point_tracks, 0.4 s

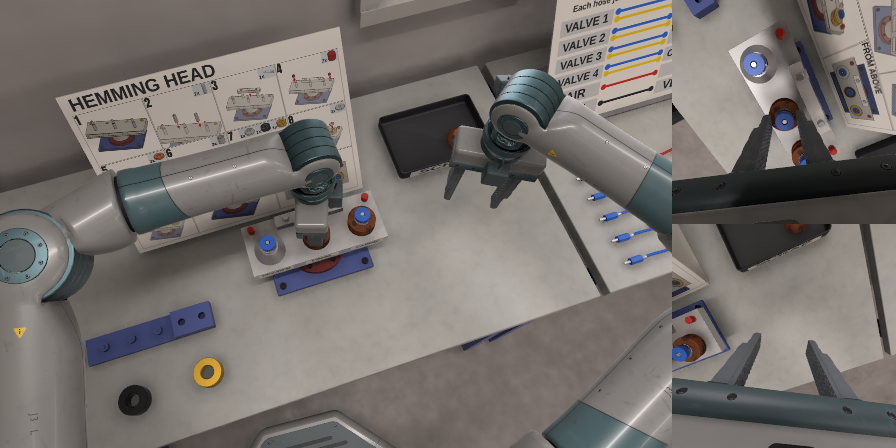R 237 -50 861, -1 38 93, 98 19 -7, 70. L -36 7 873, 0 38 93, 0 -93 38, 38. Base. Camera 959, 0 -38 -93
0: (491.9, 160.1, 0.749)
1: (445.6, 189.4, 0.864)
2: (497.0, 199.2, 0.857)
10: (312.1, 198.3, 0.762)
11: (315.0, 212.1, 0.884)
12: (314.4, 242.4, 0.862)
base: (0.000, 0.000, 0.000)

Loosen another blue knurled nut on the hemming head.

0: (491.4, 159.9, 0.750)
1: (445.3, 189.3, 0.864)
2: (496.7, 199.0, 0.857)
10: (311.8, 197.7, 0.762)
11: (326.5, 216.6, 0.881)
12: (302.3, 237.2, 0.866)
